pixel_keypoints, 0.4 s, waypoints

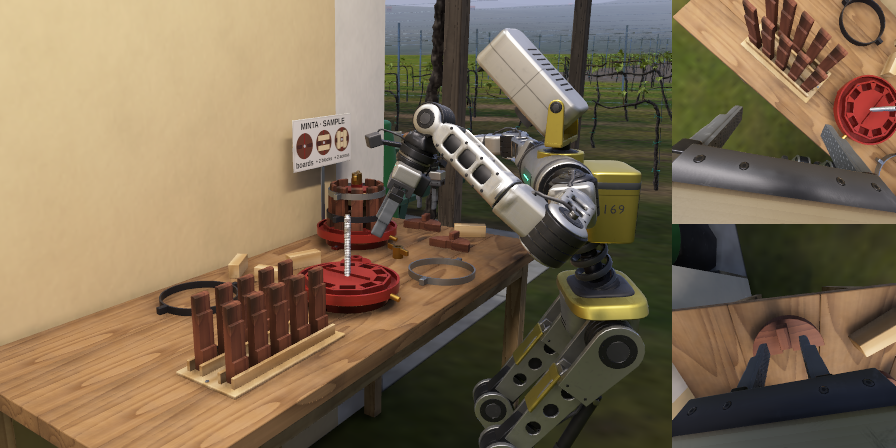R 310 -65 2242, 0 97 26, 86 13 -49, 42. L 85 -6 1228, -43 85 29, 13 -26 96, 110. Base. Camera 598, -1 -97 -26

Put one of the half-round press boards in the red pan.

R590436505
